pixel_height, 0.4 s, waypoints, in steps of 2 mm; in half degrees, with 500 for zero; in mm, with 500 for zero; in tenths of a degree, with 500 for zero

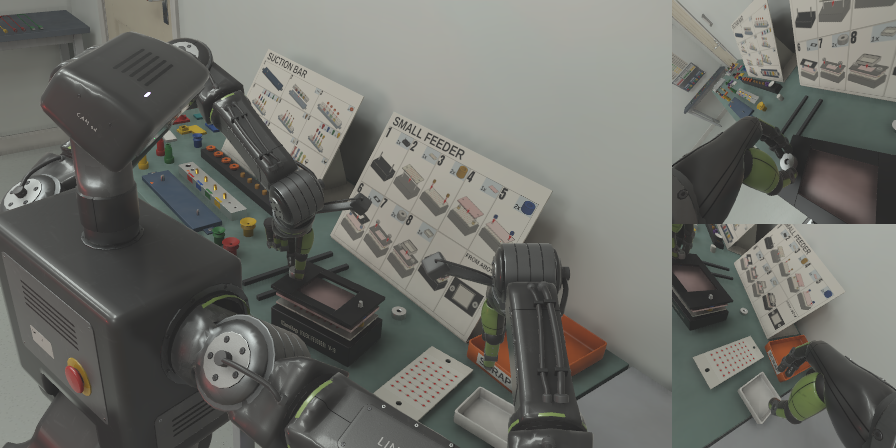R 244 600 717, 0 100 1, 28 -1 96, 40, tips 15 19 124, 23 74 125, 6 74 125, -10 40 66, -21 40 59. L -36 652 971, 1 100 1, 15 1 -99, 20, tips 15 -28 124, 24 -63 125, 6 -64 125, -10 -43 56, -22 -42 51. Base. Camera 1563, 2 50 87, 100 -5 0

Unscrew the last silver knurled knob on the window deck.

R490345481500500500499t500500500i500501500m500500500r500500499l499500499 L296265455500422500485t500482495i499505499m500506498r500500500l500500500 B500500500
